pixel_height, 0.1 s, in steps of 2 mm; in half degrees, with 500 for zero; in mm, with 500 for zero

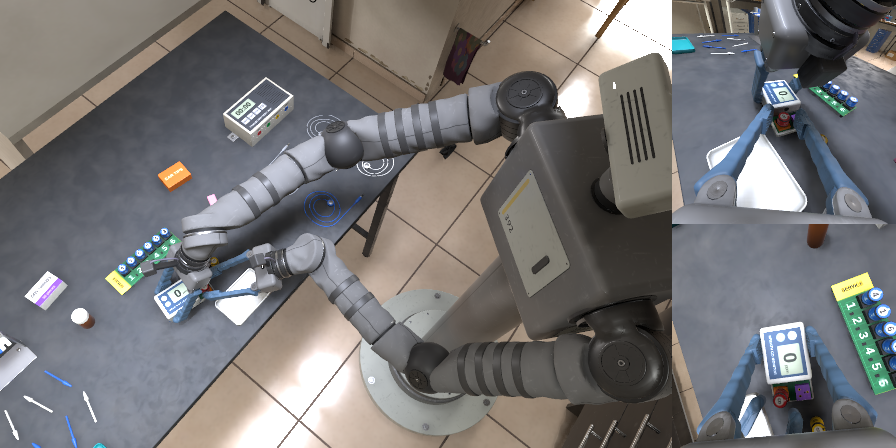R -284 1155 354, -39 87 -31, -62 0 79, 64. L -200 1136 391, -92 36 -17, -19 0 98, 33. Camera 1981, 7 90 44, 100 -7 0

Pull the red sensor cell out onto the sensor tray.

R171301413500500500489 L206285420500500500500
